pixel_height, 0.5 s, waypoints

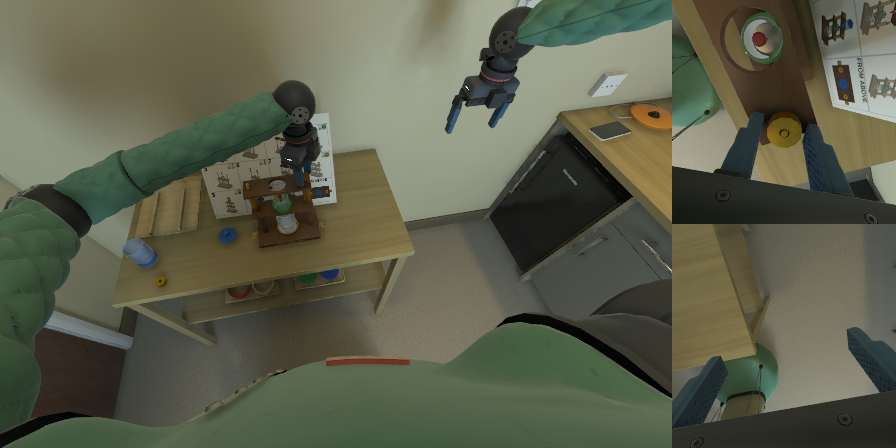R 347 467 607, 0 100 0, 98 0 19, 110. L -86 556 516, 0 100 -1, 36 1 93, 37. Base. Camera 805, 0 84 55, 100 0 0

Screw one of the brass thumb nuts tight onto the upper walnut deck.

R470124338500500500500 L303174250501472500463 B500500500
